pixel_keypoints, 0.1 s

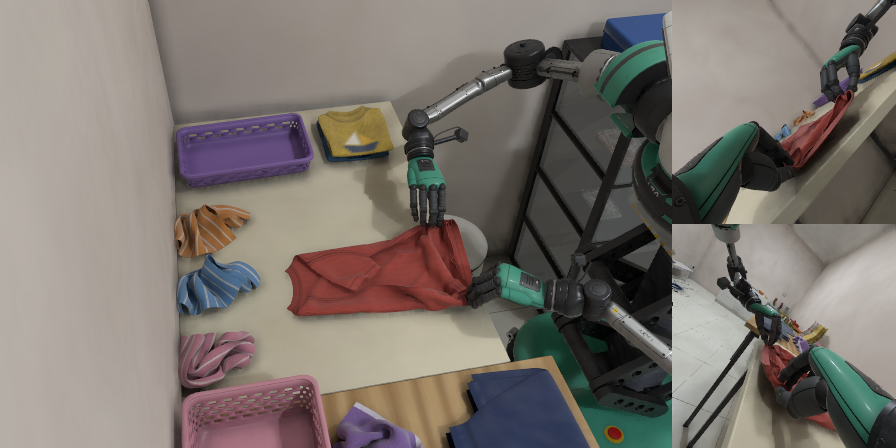R 214 -9 1405, 6 97 24, 8 24 -97, 0, tips 17 44 122, 20 59 125, 5 57 125, -13 54 122, -27 56 110. L 274 134 1276, -67 37 65, 69 65 33, 0, tips 15 -39 125, 20 -51 126, 4 -48 126, -13 -47 122, -27 -49 109. Base. Camera 1772, 0 -72 -69

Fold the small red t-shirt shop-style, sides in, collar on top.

R594410503596490503599494498t499508497i500491497m499498499r500500500l500500500 L689570500t502480493i499512495m501506497r500499500l500499499 B500500500
